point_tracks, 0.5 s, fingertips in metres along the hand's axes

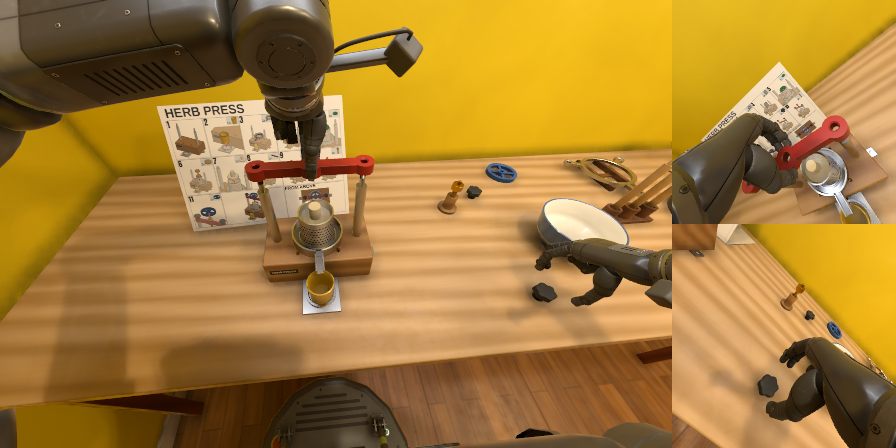R 441 112 461, 0 66 75, -24 -73 64, 62, tips 15 8 125, 24 86 126, 6 86 126, -10 40 66, -22 39 59. L -40 -100 382, -3 66 75, 10 75 -65, 31, tips 15 -21 124, 23 -67 125, 6 -67 125, -10 -43 56, -22 -42 51. Base. Head -5 45. Camera 491, 0 -66 -76
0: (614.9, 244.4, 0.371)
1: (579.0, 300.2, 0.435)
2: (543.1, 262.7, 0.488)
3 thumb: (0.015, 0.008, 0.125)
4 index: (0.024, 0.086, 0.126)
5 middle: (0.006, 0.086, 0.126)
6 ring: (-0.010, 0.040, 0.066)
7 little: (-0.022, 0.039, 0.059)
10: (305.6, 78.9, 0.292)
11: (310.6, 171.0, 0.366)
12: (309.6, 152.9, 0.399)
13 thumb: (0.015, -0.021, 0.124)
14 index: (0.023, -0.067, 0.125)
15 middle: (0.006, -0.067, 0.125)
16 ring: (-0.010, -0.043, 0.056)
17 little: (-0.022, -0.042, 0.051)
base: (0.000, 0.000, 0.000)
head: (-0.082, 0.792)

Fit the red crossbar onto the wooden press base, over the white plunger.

0: (615.0, 244.4, 0.371)
1: (579.0, 300.3, 0.435)
2: (543.1, 262.7, 0.487)
4 index: (0.024, 0.085, 0.126)
5 middle: (0.006, 0.085, 0.126)
6 ring: (-0.010, 0.040, 0.065)
10: (306.2, 87.2, 0.299)
11: (310.8, 173.1, 0.377)
12: (310.1, 160.2, 0.401)
13 thumb: (0.016, -0.042, 0.119)
14 index: (0.022, -0.057, 0.122)
15 middle: (0.006, -0.056, 0.121)
16 ring: (-0.011, -0.043, 0.056)
17 little: (-0.021, -0.042, 0.051)
head: (-0.084, 0.792)
